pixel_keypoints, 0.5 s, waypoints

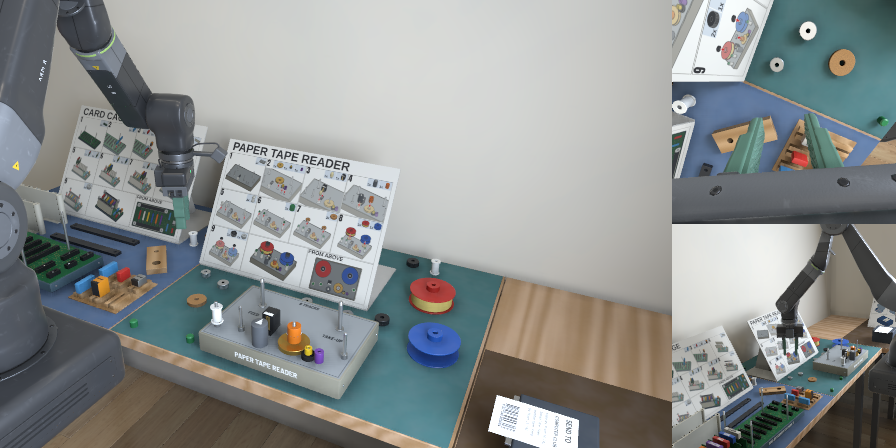R -324 -12 1148, -3 90 43, 10 43 -90, 37. Base. Camera 1389, 4 -90 -43

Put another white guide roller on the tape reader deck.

R349396622362462612345474622 B500500500
